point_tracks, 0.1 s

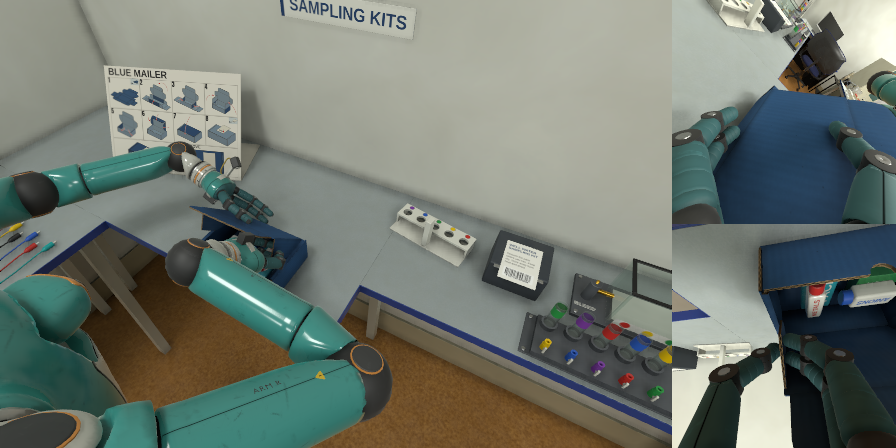R -132 60 784, 38 0 92, -84 -42 35, 1, tips 0 -11 146, 12 7 146, -12 7 147. L -186 -17 869, 79 61 -8, -16 8 -98, 101, tips 0 60 145, 12 -58 147, -12 -58 146. Base. Camera 724, -1 -69 -72
0: (236.8, 255.7, 0.673)
1: (276.2, 253.6, 0.780)
2: (268.4, 249.2, 0.788)
3: (0.000, -0.011, 0.146)
4: (0.012, 0.007, 0.146)
5: (-0.012, 0.007, 0.147)
10: (216.3, 184.7, 0.878)
11: (245.1, 217.5, 0.809)
12: (264.3, 214.3, 0.928)
13: (0.000, 0.060, 0.145)
14: (0.012, -0.058, 0.147)
15: (-0.012, -0.058, 0.146)
base: (0.000, 0.000, 0.000)

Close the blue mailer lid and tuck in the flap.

0: (235.0, 257.0, 0.669)
1: (276.5, 255.9, 0.775)
2: (265.5, 249.7, 0.785)
3: (0.000, -0.016, 0.145)
4: (0.012, 0.014, 0.146)
5: (-0.012, 0.014, 0.146)
10: (216.3, 184.6, 0.878)
11: (245.1, 217.4, 0.810)
12: (264.3, 214.1, 0.928)
14: (0.012, -0.059, 0.147)
15: (-0.012, -0.059, 0.147)
